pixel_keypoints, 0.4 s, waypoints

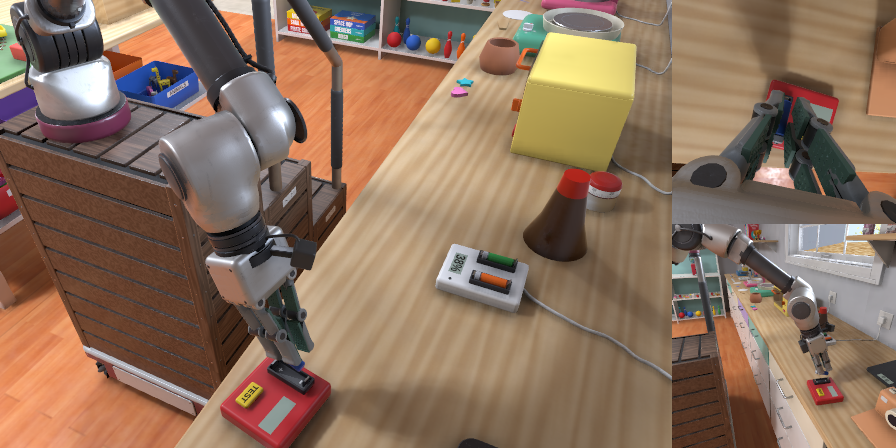R -61 145 651, 30 86 43, -57 52 -64, 12. Camera 1398, 0 -78 -63

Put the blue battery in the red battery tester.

R415562509455672502445688514
